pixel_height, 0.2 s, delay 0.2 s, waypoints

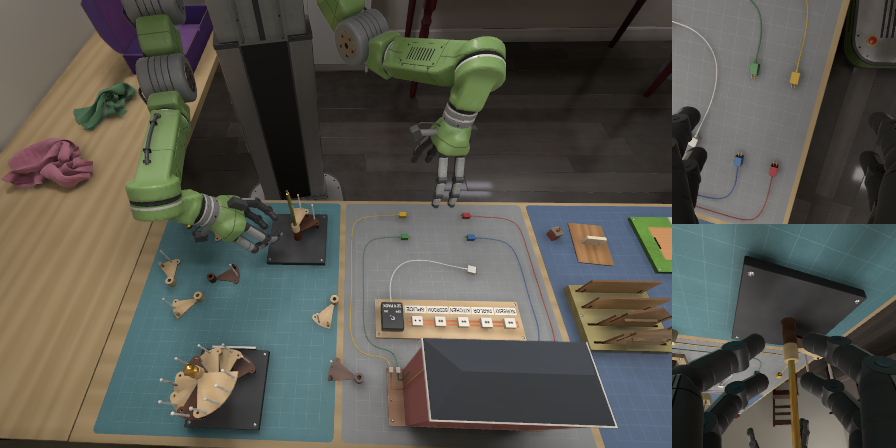R -165 637 397, 59 78 22, -33 -2 94, 28, tips 18 -22 146, 18 22 147, -18 21 146, -18 -21 147. L 202 595 500, -14 98 -15, -16 13 98, 126, tips 18 74 147, 18 -74 147, -18 -74 147, -18 74 147. Base. Camera 734, -2 84 54, 100 3 0

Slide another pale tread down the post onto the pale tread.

R245232112499537502499t500501500i500500500m500500500r500500500 L431177139499502500500 B500500500
